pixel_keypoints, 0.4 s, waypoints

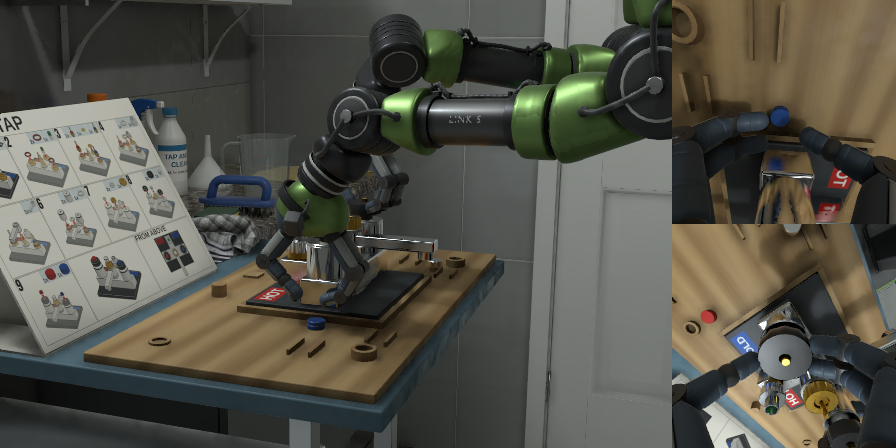R 39 -20 1346, 3 98 21, 67 14 -73, 40, tips 0 -29 129, 12 29 130, -12 27 130. L -29 96 1159, 0 98 21, -94 -7 34, 26, tips 0 22 129, 12 -22 131, -12 -21 130. Base. Camera 379, 0 -98 -21

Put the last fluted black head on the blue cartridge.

R525343499510464501543473496t500496501i500504502m500505501 L475472500459612499491618501t500500500i500500500m500500499 B500500500
